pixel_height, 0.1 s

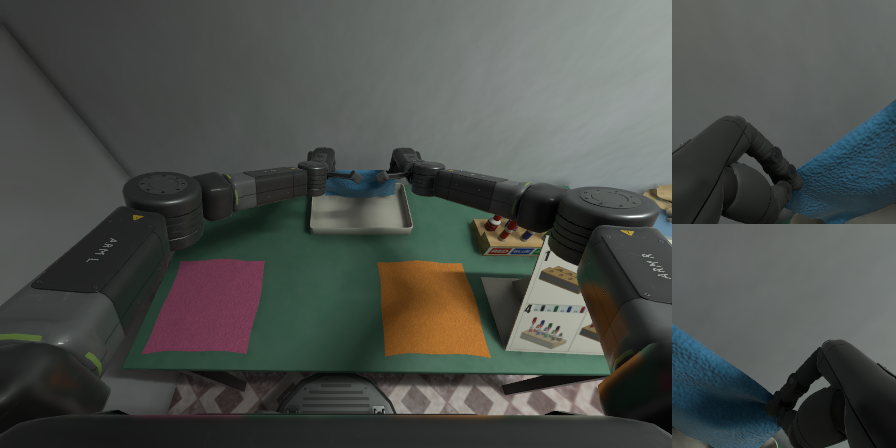R 179 543 629, -7 90 42, -7 -43 90, 0, tips 12 44 120, 22 42 122, 6 56 121, -10 43 56, -22 42 51. L -20 543 630, 7 90 42, -7 43 -90, 0, tips 13 -45 119, 23 -43 123, 5 -56 122, -10 -43 56, -22 -42 51. Base. Head 0 52. Camera 677, 0 79 61, 100 0 0

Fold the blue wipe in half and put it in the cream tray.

R392177120495500500500t506515493i497491495m500495498r500500500l501500500 L329176121495500500500t505486493i496509495m500506497r500500500l501500500 B500500500
